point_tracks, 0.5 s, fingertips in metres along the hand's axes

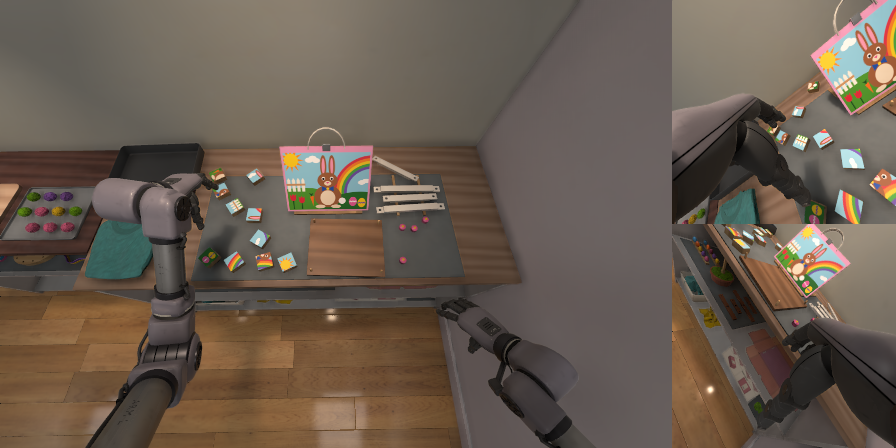R 331 288 678, 0 43 90, -50 -78 37, 96, tips 15 -12 123, 26 105 124, 5 106 125, -16 106 122, -40 102 103. L -340 -50 647, 0 43 90, -2 90 -43, 96, tips 15 12 123, 26 -105 124, 5 -106 125, -11 -40 66, -27 -38 60. Base. Head 1 64. Camera 832, 0 -43 -90
0: (478.6, 325.6, 0.570)
1: (470.5, 348.5, 0.657)
2: (441.6, 308.8, 0.700)
3 thumb: (0.015, -0.012, 0.123)
4 index: (0.026, 0.105, 0.124)
5 middle: (0.005, 0.106, 0.125)
6 ring: (-0.016, 0.106, 0.122)
7 little: (-0.040, 0.102, 0.103)
10: (178.9, 176.5, 0.538)
11: (199.5, 224.1, 0.622)
12: (210.2, 185.5, 0.672)
13 thumb: (0.015, 0.012, 0.123)
14 index: (0.026, -0.105, 0.124)
15 middle: (0.005, -0.106, 0.125)
16 ring: (-0.011, -0.040, 0.066)
17 little: (-0.027, -0.038, 0.060)
base: (0.000, 0.000, 0.000)
head: (0.016, 1.124)

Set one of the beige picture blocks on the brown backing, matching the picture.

0: (478.3, 325.4, 0.570)
1: (470.2, 348.3, 0.657)
2: (441.4, 308.6, 0.700)
10: (178.7, 176.2, 0.538)
11: (199.3, 223.9, 0.622)
12: (210.1, 185.3, 0.672)
16 ring: (-0.011, -0.040, 0.067)
17 little: (-0.027, -0.037, 0.060)
base: (0.027, 0.048, -0.233)
